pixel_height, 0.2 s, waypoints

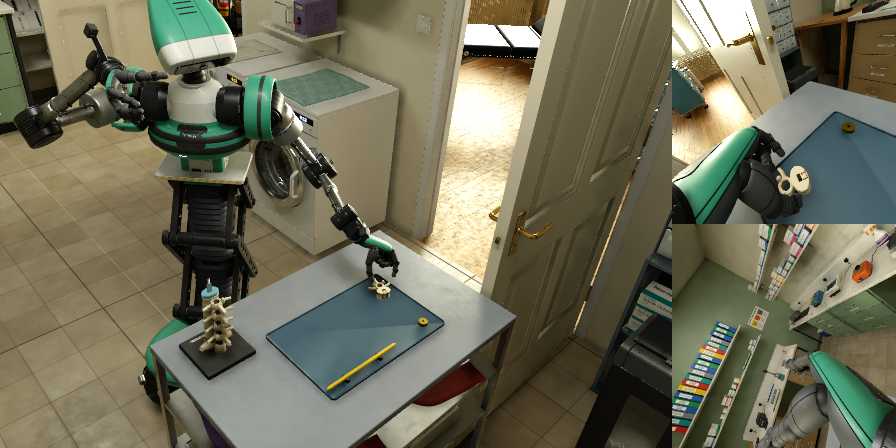R -376 489 1204, 94 -10 -32, -29 24 -93, 96, tips 15 -12 123, 21 106 124, 4 106 125, -13 107 122, -28 104 102. L 192 1114 1382, 12 94 -32, -94 0 -35, 38, tips 15 -11 124, 14 -83 125, 6 -44 74, -10 -41 66, -21 -39 60. Base. Camera 1190, 3 56 83, 100 -5 0

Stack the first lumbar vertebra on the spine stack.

R148090701500500500500 L383282053500500500499t500499500i500500500m500501499r500500500l500500500 B500500500
